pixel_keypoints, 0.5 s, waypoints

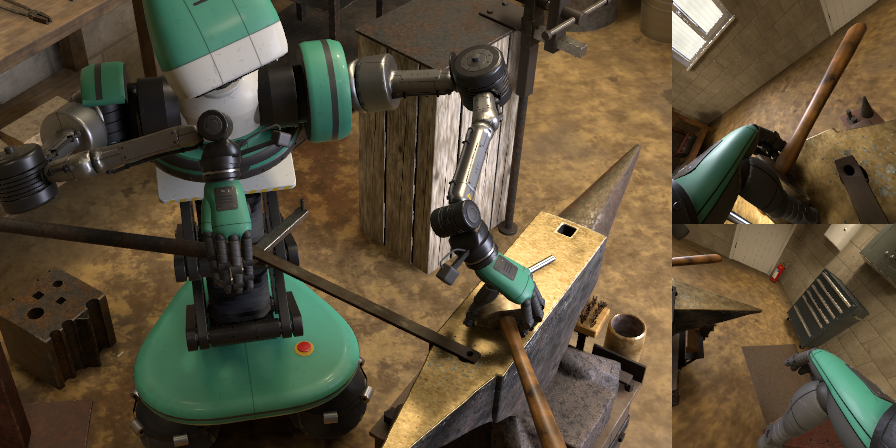R -153 58 1635, 2 76 65, 17 64 -75, 96, tips 15 -12 123, 21 106 124, 4 106 125, -13 107 122, -28 104 102. L 287 171 1702, 2 75 66, -93 -23 29, 70, tips 28 14 122, 25 -70 125, 4 -73 125, -17 -86 125, -40 -76 112. Camera 2058, -2 -76 -65

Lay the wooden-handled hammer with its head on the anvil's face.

R399466500402516500409587500 L674571499635633501701660497t485517492i500482501m501481502r498483498l498487497
